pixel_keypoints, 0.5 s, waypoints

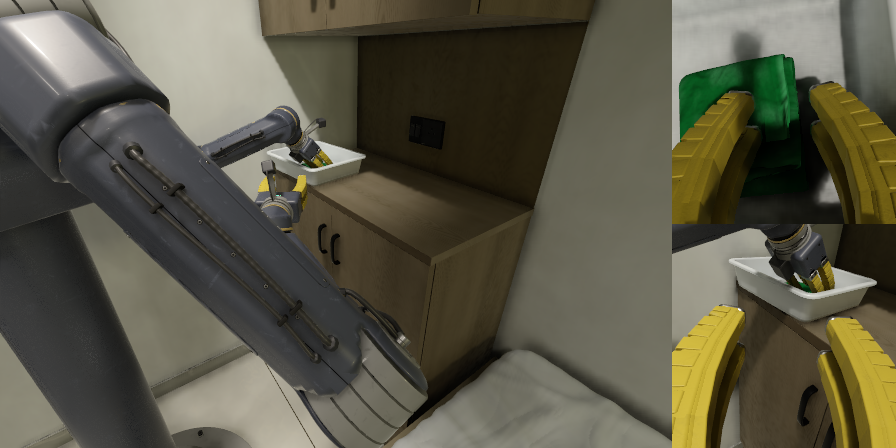R -121 -99 810, 1 -50 87, 100 -1 -2, 56. L -42 -192 1113, 47 38 80, 68 43 -60, 38. Camera 1260, -2 -88 -47

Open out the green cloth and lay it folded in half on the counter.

R443472500436439500465439500 L468385500488416510485414490
